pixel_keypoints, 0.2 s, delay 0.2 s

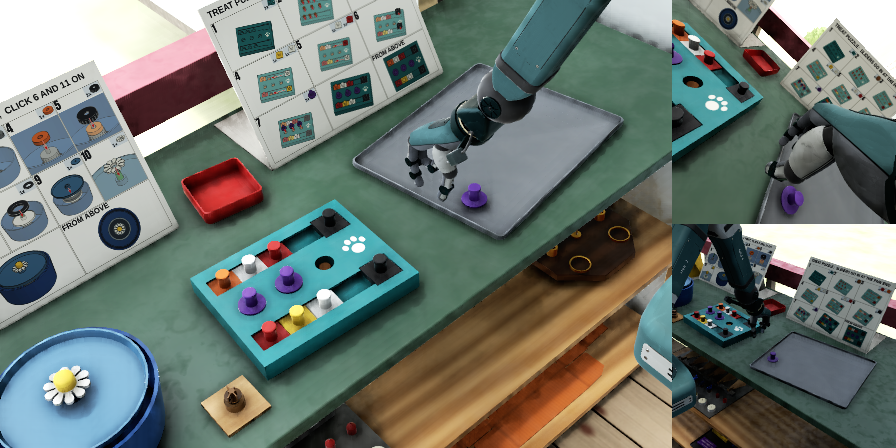R 146 -59 1326, 4 76 65, -67 -46 58, 19, tips 16 23 125, 15 70 126, 6 44 74. Camera 1785, -9 -72 -68

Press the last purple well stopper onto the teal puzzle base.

R640326529643429527628411529t500500500i500500500m500500500
